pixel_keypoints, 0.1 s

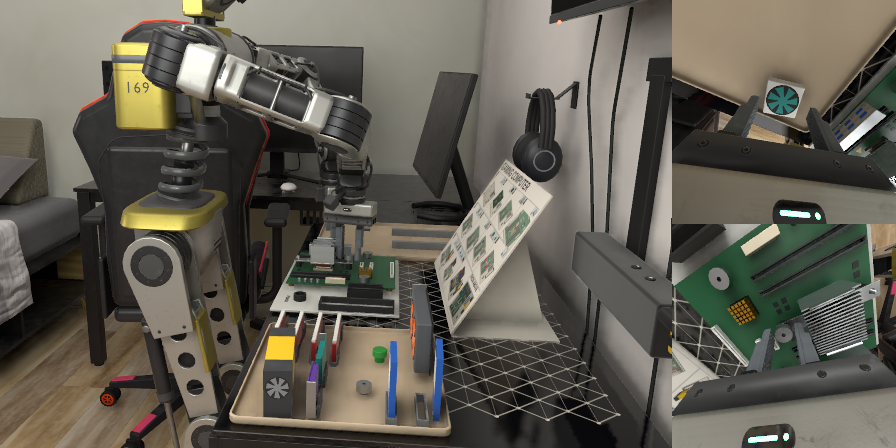R 30 67 1402, -2 97 24, -95 -10 30, 29. L -10 14 1615, -2 97 24, 17 24 -95, 67. Base. Camera 1228, 2 -97 -25

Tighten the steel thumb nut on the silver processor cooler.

R514465500523544501502541499 L496439500 B500500500
